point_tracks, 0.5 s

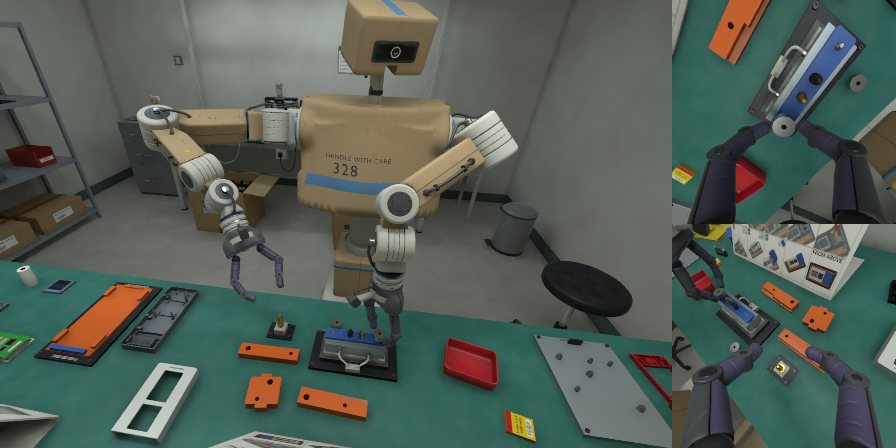R -159 146 689, 46 89 -9, -84 40 -36, 50, tips 0 -33 146, 0 33 146. L 97 237 675, -3 86 51, -47 -47 75, 30, tips 0 24 146, 0 -23 146. Base. Camera 641, 3 -86 -51
0: (241.6, 240.4, 0.699)
1: (278.6, 280.6, 0.701)
2: (249.8, 295.3, 0.677)
3: (0.000, -0.033, 0.146)
4: (0.000, 0.033, 0.146)
10: (385.3, 289.8, 0.613)
11: (372.6, 322.2, 0.693)
12: (385.8, 338.9, 0.656)
13: (0.000, 0.024, 0.146)
14: (0.000, -0.023, 0.146)
base: (0.000, 0.000, 0.000)

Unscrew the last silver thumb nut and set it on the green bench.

0: (241.7, 240.4, 0.700)
1: (278.7, 280.6, 0.702)
2: (249.8, 295.3, 0.677)
10: (385.3, 291.0, 0.617)
11: (374.3, 328.2, 0.685)
12: (384.2, 335.1, 0.670)
13: (0.000, 0.004, 0.139)
14: (0.000, 0.004, 0.135)
